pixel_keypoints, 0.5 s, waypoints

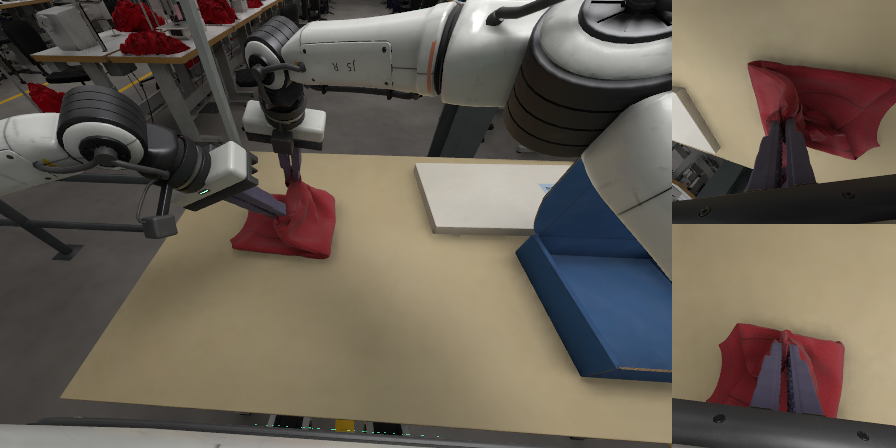R -98 -113 533, -10 37 92, 99 12 6, 8. L -115 -27 458, 43 26 86, -89 27 37, 6. Base. Head 3 49. Camera 1259, 0 -66 -75

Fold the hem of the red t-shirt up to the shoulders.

R444391560445439549454441549 L380467577429497555436492559 B500500500 E501500
